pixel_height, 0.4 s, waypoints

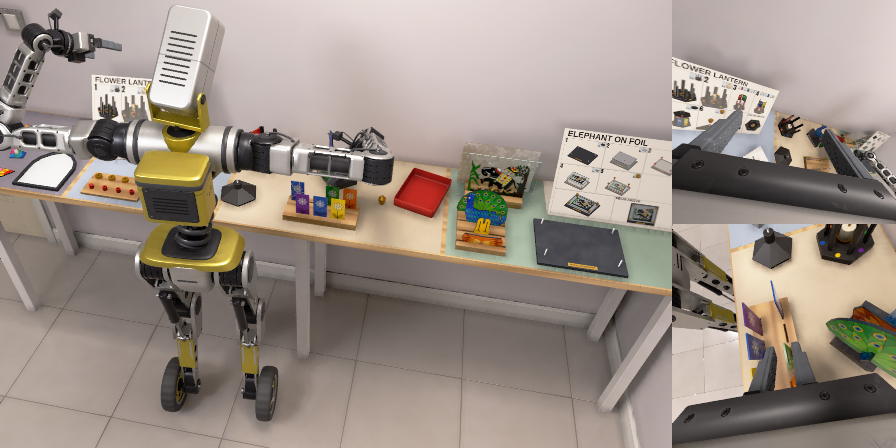R 29 1229 1521, -55 83 11, 19 0 98, 22. L -657 847 1613, 51 51 69, 85 -40 -34, 110. Base. Camera 1376, 2 69 73, 100 -3 0

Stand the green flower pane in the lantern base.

R332186107500499499500 L103050529 B500500500
